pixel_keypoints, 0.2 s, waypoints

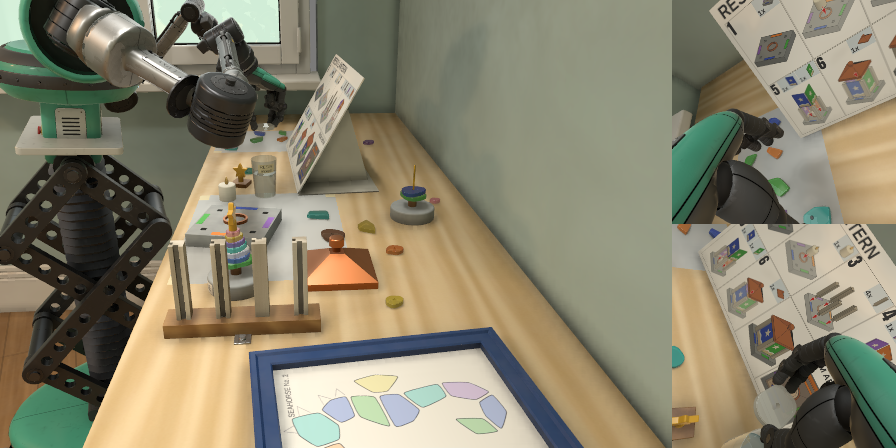R -165 -233 1319, 0 92 39, 69 -28 66, 39, tips 14 19 124, 24 72 126, 6 72 125, -10 42 59, -22 40 53. L -273 -376 1574, -5 92 38, -94 9 -34, 96, tips 15 12 123, 21 -106 124, 4 -106 125, -13 -107 122, -28 -104 102. Base. Camera 1268, 0 -92 -40

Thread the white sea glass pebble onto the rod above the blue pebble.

R443271475438355480452350473t500506499i500497499m500497499r500499501l500500500 L399225500378294500420294500 B500500500
